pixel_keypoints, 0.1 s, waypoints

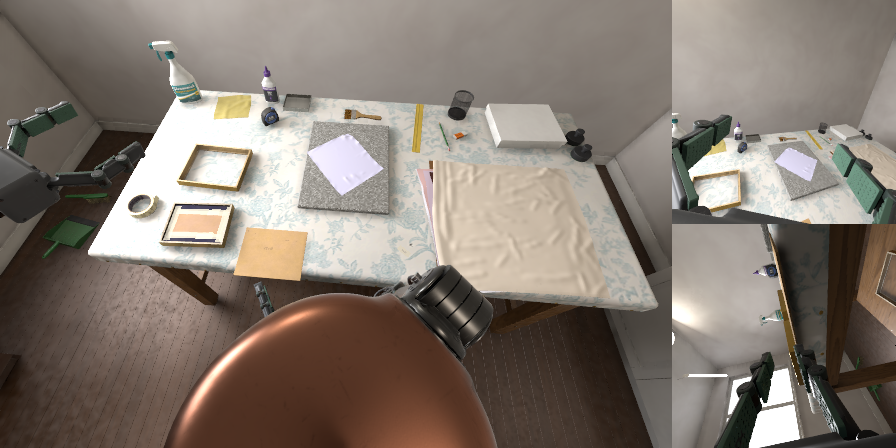R -230 209 909, -43 -78 45, 1 50 87, 34. L -379 -159 485, 47 -68 56, 86 49 -13, 138. Camera 916, 0 -50 -86

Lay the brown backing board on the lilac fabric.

R439657520425598520429606519 L195418500
